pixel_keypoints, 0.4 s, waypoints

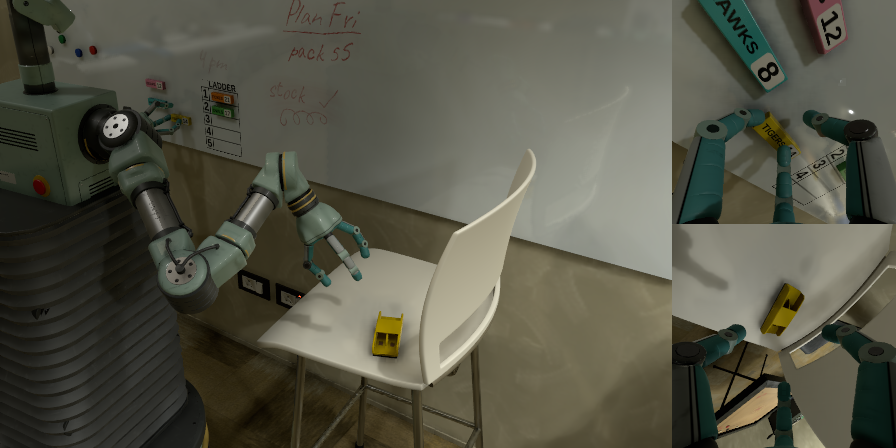R 25 91 1301, 55 81 23, 81 -45 -37, 95, tips 0 -56 146, 48 28 146, -48 28 146. L -556 -368 2173, 70 -45 56, -8 -82 -56, 50, tips 0 33 146, 29 -17 147, -28 -16 146. Base. Camera 1521, 0 -90 -44

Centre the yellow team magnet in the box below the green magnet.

R479494500488584501536546500t500500500i500500500m500500500 L311357496338320494343354497t500500500i499500499m499499501 B500500500
